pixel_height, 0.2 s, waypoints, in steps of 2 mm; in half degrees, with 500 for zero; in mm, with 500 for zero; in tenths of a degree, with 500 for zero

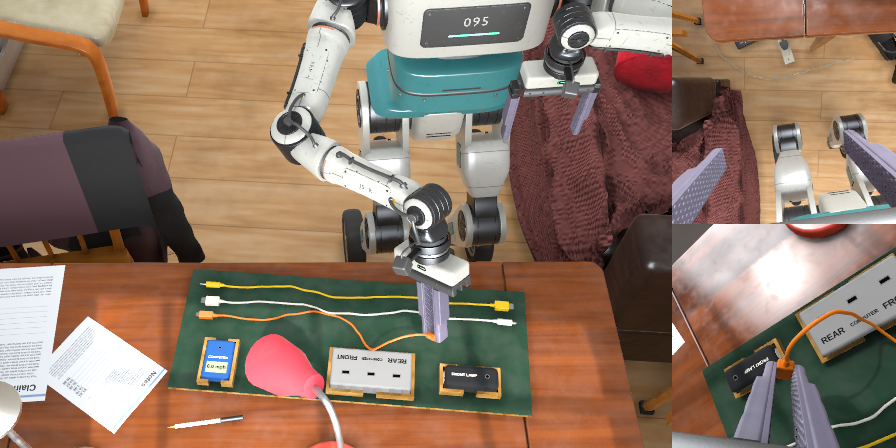R 172 1233 610, 11 91 -41, -69 36 62, 17. L 395 1127 992, 0 100 0, -100 0 -9, 128. Base. Camera 2113, 0 83 56, 100 0 0

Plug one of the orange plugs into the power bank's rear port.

R422336440486481521483 L540128493 B500500500
